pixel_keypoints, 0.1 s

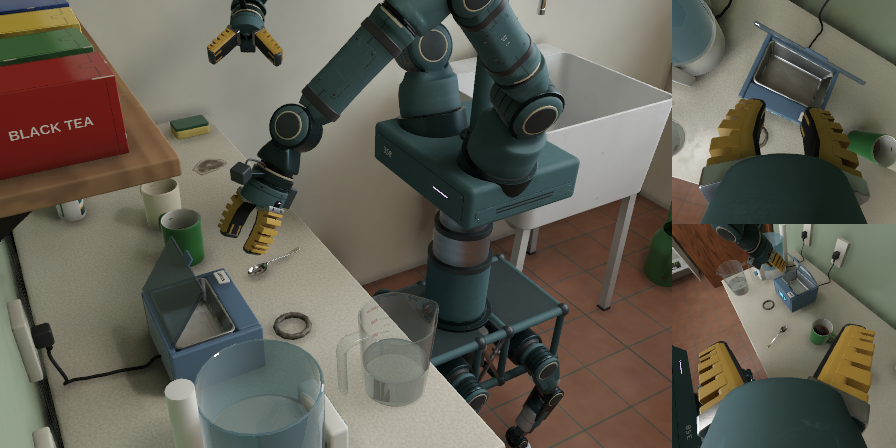R -181 -324 1360, 1 89 -47, -100 -2 -6, 87. L -151 22 1106, -45 88 14, -70 -45 56, 41. Camera 1687, -1 -84 -54

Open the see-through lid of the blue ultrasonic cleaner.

R411188500 L432417492384499490401524487
